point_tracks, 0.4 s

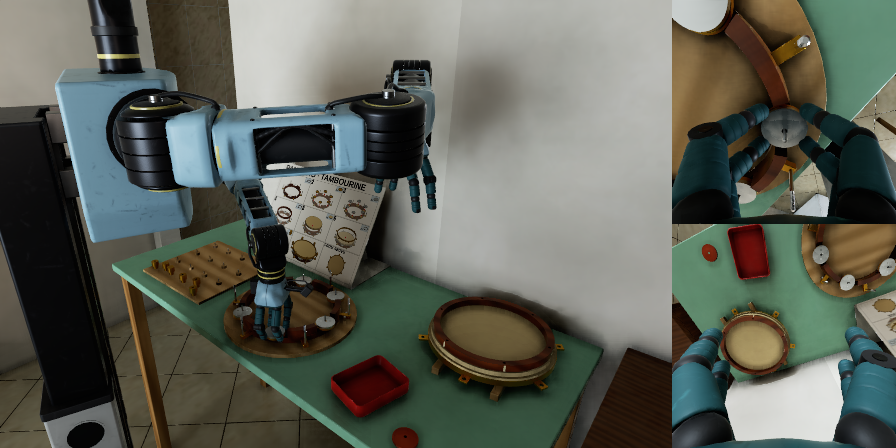R 136 -59 894, 0 92 38, -46 -34 82, 112, tips 19 -66 131, 19 66 131, -19 66 131, -19 -66 131. L -139 240 1020, 0 93 38, -21 37 -91, 28, tips 20 22 130, 19 -22 131, -19 -23 131, -19 23 130. Base. Camera 651, 0 -92 -38
0: (406.4, 133.4, 0.849)
1: (423.4, 203.4, 0.840)
2: (384.5, 184.7, 0.948)
3: (0.019, -0.066, 0.131)
4: (0.019, 0.066, 0.131)
5: (-0.019, 0.066, 0.131)
6: (-0.019, -0.066, 0.131)
10: (271.2, 282.4, 0.974)
11: (270.6, 334.7, 0.998)
12: (277.5, 322.4, 1.041)
13: (0.020, 0.022, 0.130)
14: (0.019, -0.022, 0.131)
15: (-0.019, -0.023, 0.131)
16: (-0.019, 0.023, 0.130)
base: (0.000, 0.000, 0.000)

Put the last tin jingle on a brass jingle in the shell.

0: (406.3, 133.4, 0.849)
1: (423.3, 203.4, 0.840)
2: (384.5, 184.7, 0.948)
10: (271.2, 282.4, 0.974)
11: (268.2, 338.9, 0.985)
12: (279.6, 318.7, 1.055)
13: (0.018, 0.037, 0.131)
14: (0.019, -0.037, 0.131)
15: (-0.019, -0.036, 0.131)
16: (-0.019, 0.037, 0.130)
